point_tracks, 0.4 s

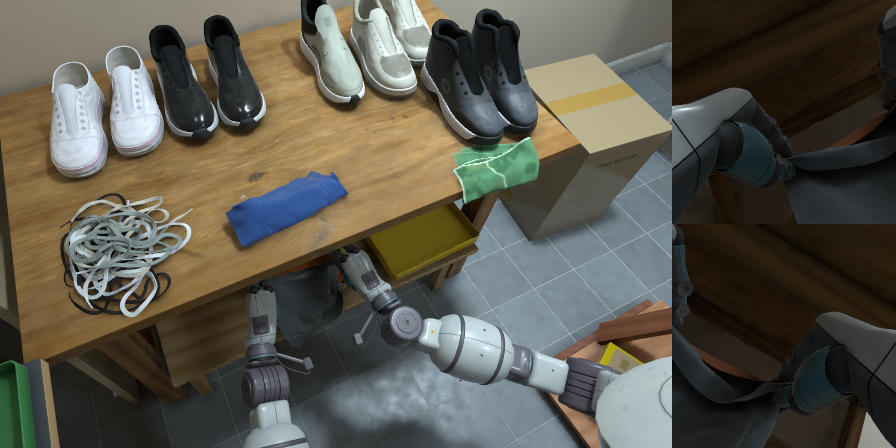R -5 68 1150, -50 -38 78, -23 -81 -55, 0, tips 22 46 155, 31 64 155, 6 62 153. L -178 135 1103, -18 -49 85, 8 86 51, 0, tips 22 -51 154, 30 -70 155, 6 -66 155. Base. Camera 1495, 1 -56 -83
0: (358.8, 272.2, 1.056)
1: (333.8, 253.1, 1.155)
2: (332.0, 247.0, 1.144)
3: (0.022, 0.046, 0.155)
4: (0.031, 0.064, 0.155)
5: (0.006, 0.062, 0.153)
10: (263.6, 311.1, 1.000)
11: (262.0, 281.9, 1.108)
12: (260.7, 275.3, 1.098)
13: (0.022, -0.051, 0.154)
14: (0.030, -0.070, 0.155)
15: (0.006, -0.066, 0.155)
base: (0.000, 0.000, 0.000)

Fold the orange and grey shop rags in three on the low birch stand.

0: (346.9, 252.7, 1.095)
1: (322.2, 232.2, 1.187)
2: (320.7, 226.3, 1.174)
3: (0.024, 0.069, 0.147)
4: (0.029, 0.049, 0.150)
5: (0.006, 0.059, 0.151)
10: (253.6, 289.2, 1.038)
11: (251.7, 259.0, 1.139)
12: (250.5, 252.8, 1.128)
13: (0.024, -0.069, 0.147)
14: (0.030, -0.057, 0.151)
15: (0.006, -0.060, 0.152)
